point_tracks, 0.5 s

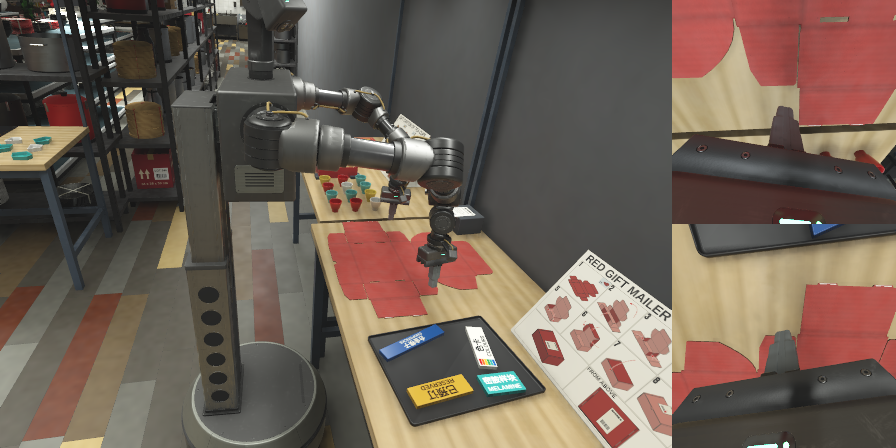R 295 178 1222, -3 93 37, -91 13 -40, 0. L 219 -31 1595, -9 81 58, -99 -12 3, 0. Base. Camera 787, 6 -88 -48
0: (437.0, 245.9, 1.178)
1: (434.6, 281.1, 1.226)
2: (429.2, 282.3, 1.218)
10: (395.5, 189.3, 1.525)
11: (387.7, 214.9, 1.595)
12: (392.7, 215.6, 1.595)
base: (0.000, 0.000, 0.000)

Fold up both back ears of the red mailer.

0: (436.0, 250.6, 1.186)
1: (433.7, 285.4, 1.234)
2: (428.3, 286.6, 1.226)
10: (394.7, 193.2, 1.533)
11: (387.1, 218.5, 1.603)
12: (392.1, 219.1, 1.602)
